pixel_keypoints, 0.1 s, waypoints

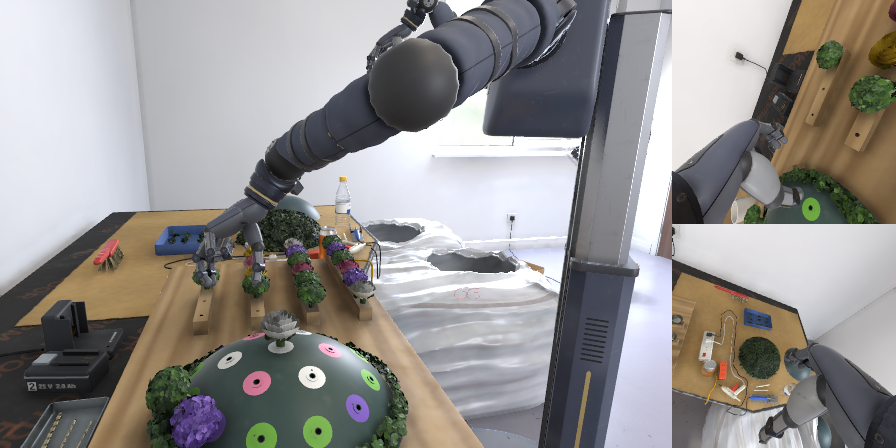R 161 -477 1365, -1 97 24, -93 -10 36, 96, tips 15 -12 123, 21 106 124, 4 106 125, -13 107 122, -28 104 102. L -175 92 744, 3 99 -12, 98 -5 -20, 68, tips 15 -5 124, 23 -88 125, 7 -88 125, -10 -40 66, -21 -39 59. Base. Camera 471, 1 -97 -24

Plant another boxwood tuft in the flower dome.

R552209501 L416474604429569596388566597t500500500i500501500m500500500r500500500l501500500
